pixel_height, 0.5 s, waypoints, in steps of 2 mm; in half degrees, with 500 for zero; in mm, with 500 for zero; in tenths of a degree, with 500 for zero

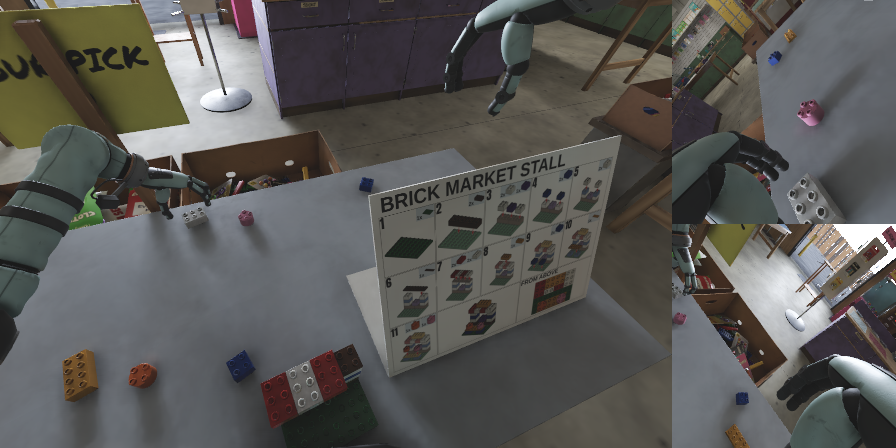R 168 148 331, 0 100 0, -49 0 87, 52, tips 13 7 104, 18 71 105, 3 71 105. L -320 448 417, 0 100 0, -83 0 -56, 68, tips 12 1 104, 18 -79 106, 3 -79 105. Base. Camera 1270, 1 77 64, 100 -2 0

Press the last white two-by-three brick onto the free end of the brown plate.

R473093561500500500499t500501500i500500500m500500500 L189206412500499500501t500501500i500500500m500499500 B500500499
